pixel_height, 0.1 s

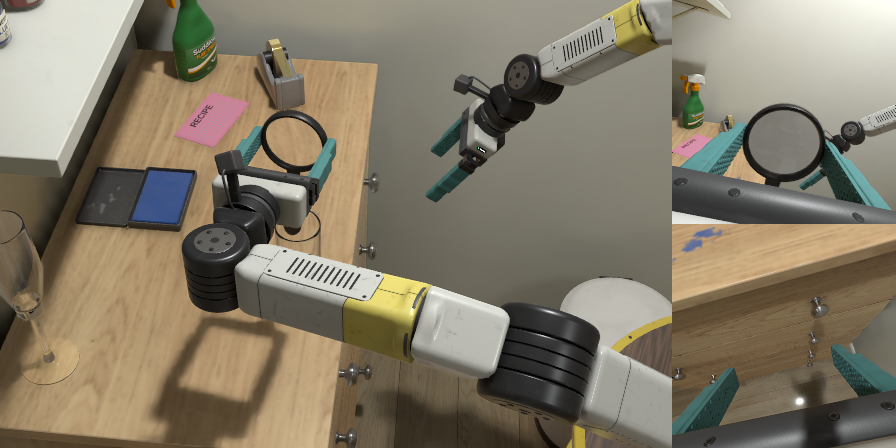R 177 1130 1227, -53 84 8, 15 0 99, 110. L -61 788 908, 27 15 95, 96 -2 -27, 89. Camera 1312, 0 72 70, 100 1 0

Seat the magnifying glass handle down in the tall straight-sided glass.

R436170181 L292132522507500497490
